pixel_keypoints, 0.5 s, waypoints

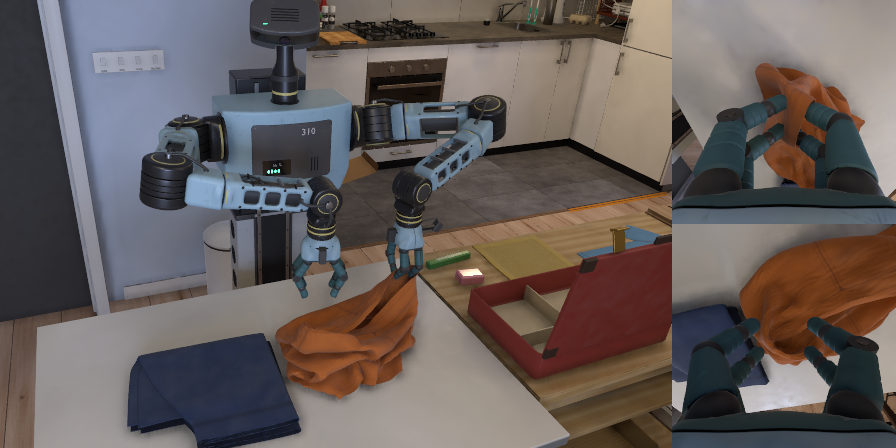R -38 138 1313, -5 88 47, 99 -1 13, 48, tips 18 -32 131, 19 32 131, -19 32 131, -19 -32 131. L 159 114 1428, -4 88 47, 36 45 -81, 0, tips 19 8 128, 19 -3 127, -19 -5 128, -19 7 129. Base. Camera 1677, 4 -88 -47

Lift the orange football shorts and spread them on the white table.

R502551499486613512511627485t500502500i500498501m500498500r500502500 L570504500567573500563567500t500477486i500530476m500531475r500466474 B500500500
